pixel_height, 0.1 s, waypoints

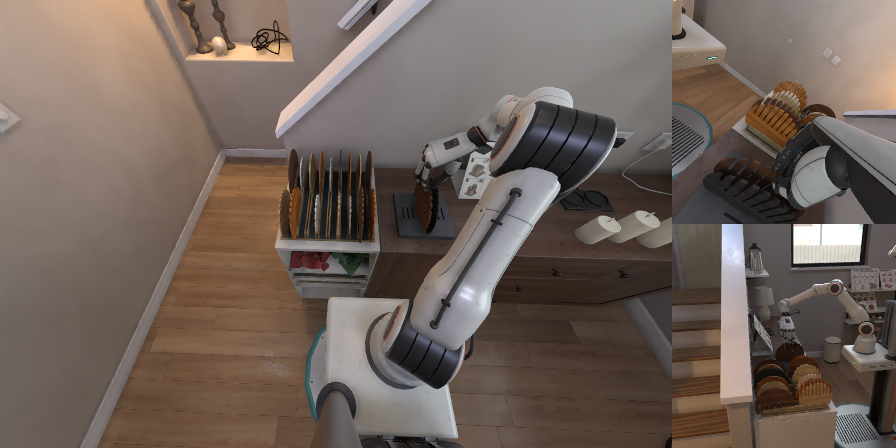R 338 607 560, 0 100 1, -100 0 2, 0, tips 21 55 176, 34 76 178, 9 76 177, -15 61 79, -31 59 72. Base. Camera 811, 0 84 54, 100 0 0

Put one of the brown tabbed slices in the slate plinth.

R428185200500500500500t502513496i498493497m499495497r500500500l501500500 B500500500
